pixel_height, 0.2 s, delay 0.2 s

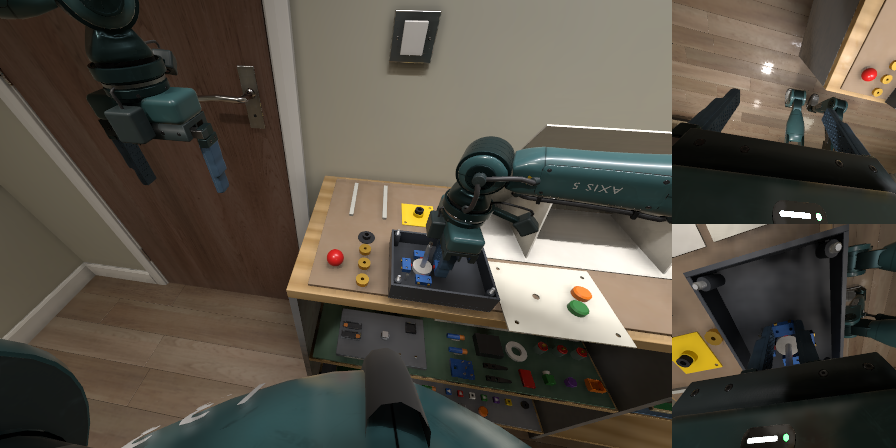R 196 392 301, 0 100 -1, -16 -1 -99, 27. L -226 219 324, 0 100 0, 99 0 -16, 110. Base. Camera 436, 0 69 72, 100 0 0

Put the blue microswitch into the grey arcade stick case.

R439264038500500500494 L182178217
